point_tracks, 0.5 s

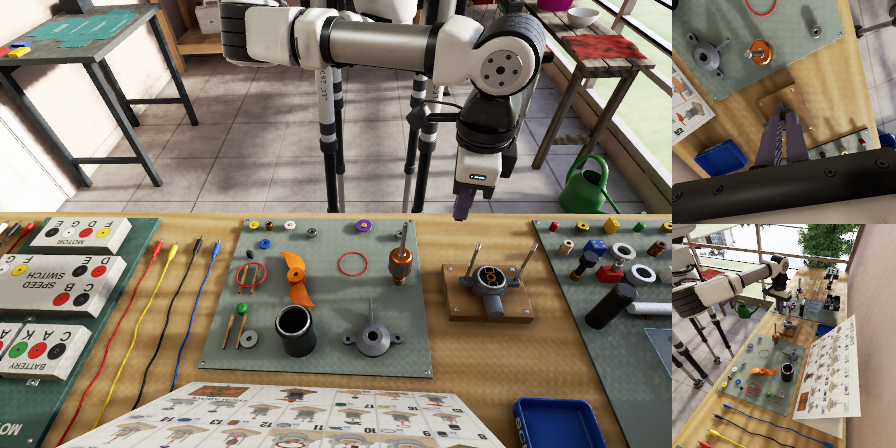R 190 -25 526, 6 67 74, 28 -72 63, 7. Base. Camera 582, -6 -67 -74
0: (480.6, 139.3, 0.437)
1: (460.0, 212.9, 0.518)
2: (461.0, 200.6, 0.535)
base: (0.000, 0.000, 0.000)

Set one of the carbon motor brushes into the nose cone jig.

0: (538.3, 183.3, 0.433)
1: (511.1, 250.4, 0.513)
2: (506.7, 237.7, 0.529)
